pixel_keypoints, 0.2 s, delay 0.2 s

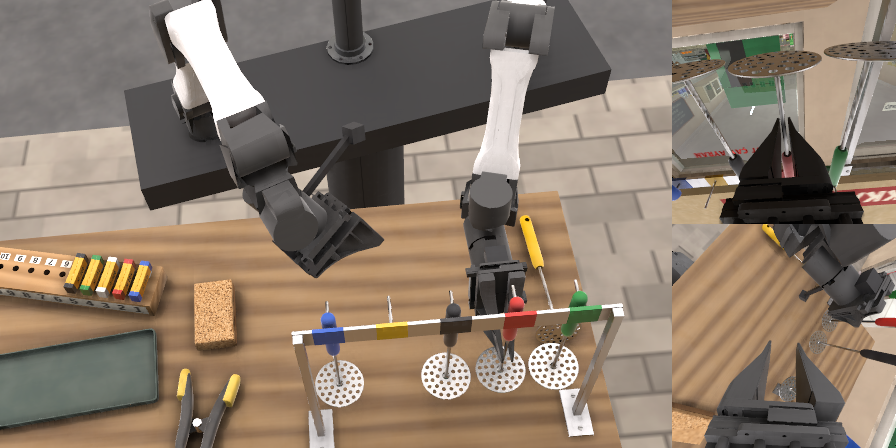R 48 13 1198, 60 50 62, 49 39 -78, 32. L 229 174 1157, 6 77 -63, 99 -11 -3, 10. Camera 1228, -8 -55 -83

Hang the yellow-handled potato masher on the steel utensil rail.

R481445500 L652583496684688495651693495
